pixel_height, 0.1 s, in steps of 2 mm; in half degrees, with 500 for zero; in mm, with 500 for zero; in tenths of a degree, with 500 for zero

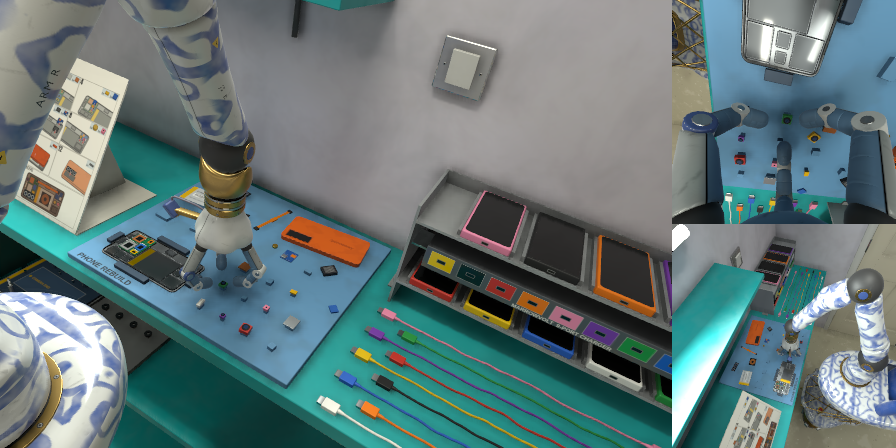R -104 539 562, -1 100 1, 72 0 69, 39, tips 0 -27 132, 23 13 133, -24 14 132. Base. Camera 1375, 10 57 82, 99 -17 0

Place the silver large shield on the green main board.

R251293418499511499499t500500500i499500500m500500500 B500500500
